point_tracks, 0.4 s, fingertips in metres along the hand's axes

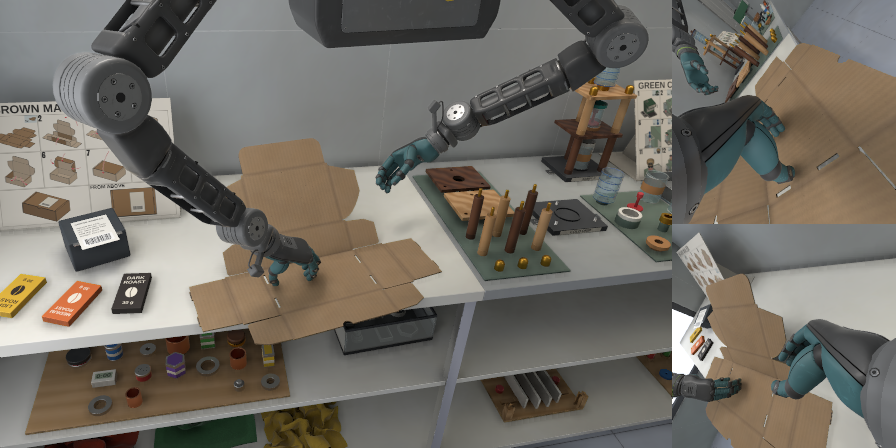R 124 -101 1275, -53 76 -37, -56 2 83, 34, tips 15 22 124, 21 72 126, 4 72 125, -12 73 122. L -94 122 1167, -11 66 74, -92 21 -33, 58, tips 8 -11 123, 17 -86 125, 4 -84 125, -12 -85 122. Base. Camera 762, 5 -83 -55
0: (411.4, 144.2, 1.320)
1: (394.9, 179.2, 1.253)
2: (380.2, 181.1, 1.298)
3 thumb: (0.015, 0.022, 0.124)
4 index: (0.021, 0.072, 0.126)
5 middle: (0.004, 0.072, 0.125)
6 ring: (-0.012, 0.073, 0.122)
10: (294.9, 244.1, 1.078)
11: (274.4, 283.6, 1.154)
12: (308.6, 274.7, 1.180)
13 thumb: (0.008, -0.011, 0.123)
14 index: (0.017, -0.086, 0.125)
15 middle: (0.004, -0.084, 0.125)
16 ring: (-0.012, -0.085, 0.122)
base: (0.000, 0.000, 0.000)

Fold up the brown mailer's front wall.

0: (399.3, 146.4, 1.269)
1: (404.2, 191.6, 1.214)
2: (385.9, 195.9, 1.253)
10: (290.5, 241.1, 1.099)
11: (272.4, 288.6, 1.156)
12: (306.8, 280.6, 1.183)
13 thumb: (0.015, -0.010, 0.124)
14 index: (0.021, -0.084, 0.125)
15 middle: (0.004, -0.083, 0.125)
